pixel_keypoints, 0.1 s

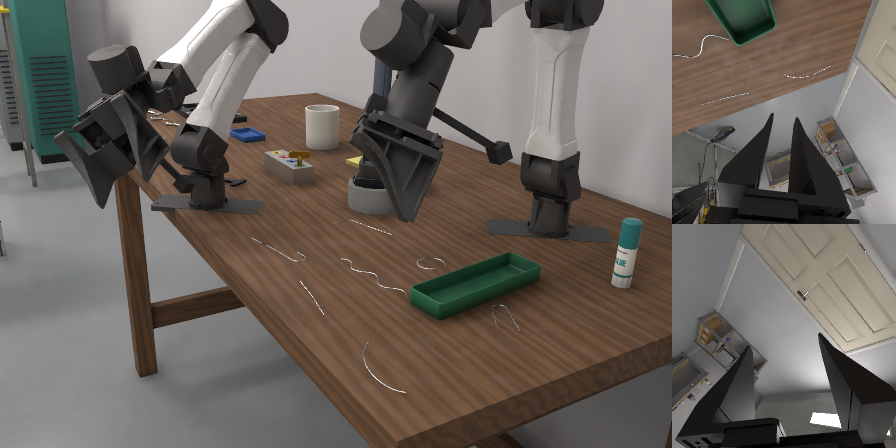R -290 -48 898, 5 57 -82, 86 -45 -25, 75. L 86 -15 782, -36 93 -8, 14 -3 -99, 24. Camera 1274, 1 -93 -37

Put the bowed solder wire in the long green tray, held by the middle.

L595366469562509472563514474
